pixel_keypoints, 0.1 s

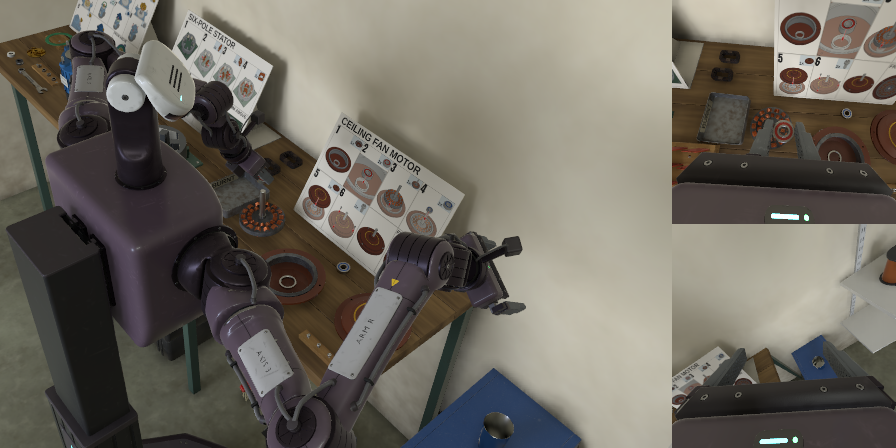R 286 90 1194, 61 14 78, 32 86 -40, 110. L -176 -119 1683, 35 37 86, 67 54 -51, 31. Base. Camera 1266, 9 -74 -67

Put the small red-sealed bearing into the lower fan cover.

R633567500649527500680627500 L404391500431431502421419498 B501455501
